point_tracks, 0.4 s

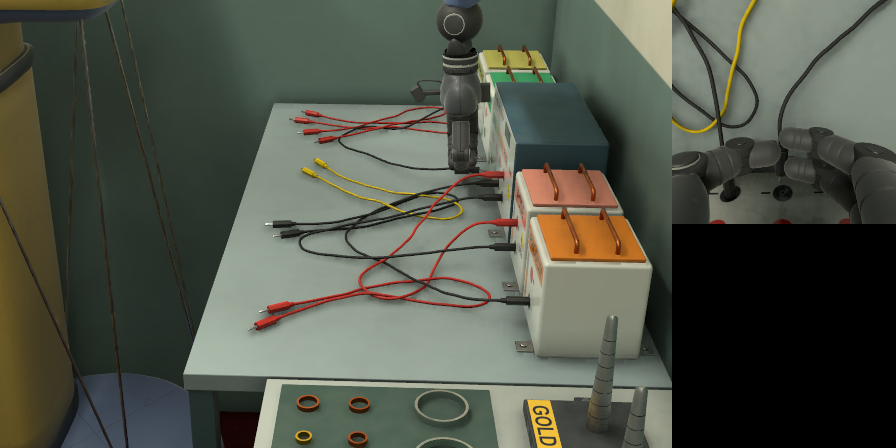R 223 -98 1719, 7 91 41, 14 -42 90, 0, tips 0 -15 159, 15 5 161, -15 11 161. Base. Camera 682, 0 -90 -43
0: (460.1, 101.7, 1.669)
1: (461.2, 169.3, 1.709)
2: (461.5, 165.1, 1.728)
3: (0.000, -0.015, 0.159)
4: (0.015, 0.005, 0.161)
5: (-0.015, 0.011, 0.161)
base: (0.000, 0.000, 0.000)

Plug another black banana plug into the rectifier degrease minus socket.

0: (461.0, 101.5, 1.669)
1: (462.8, 168.9, 1.709)
2: (462.7, 164.8, 1.727)
3: (0.000, 0.007, 0.145)
4: (0.015, -0.012, 0.149)
5: (-0.015, -0.008, 0.150)
